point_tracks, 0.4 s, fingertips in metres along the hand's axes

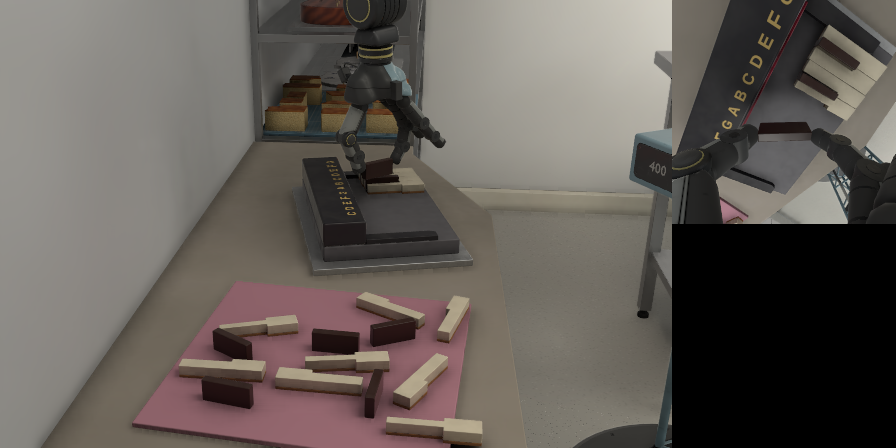R 75 -122 1526, 3 91 41, 82 -26 51, 61, tips 0 -42 175, 30 126 155, 0 42 179, -30 123 159. Base. Camera 610, 0 -92 -39
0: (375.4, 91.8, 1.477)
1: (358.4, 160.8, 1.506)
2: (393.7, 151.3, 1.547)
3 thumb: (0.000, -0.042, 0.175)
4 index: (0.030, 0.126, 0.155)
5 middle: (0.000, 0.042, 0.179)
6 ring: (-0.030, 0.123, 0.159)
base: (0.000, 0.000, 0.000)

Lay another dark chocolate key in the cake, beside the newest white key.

0: (382.0, 96.4, 1.522)
1: (366.4, 160.2, 1.567)
2: (401.1, 157.1, 1.574)
3 thumb: (0.000, -0.038, 0.175)
5 middle: (0.000, 0.038, 0.178)
6 ring: (-0.030, 0.125, 0.156)
base: (0.000, 0.000, -0.001)
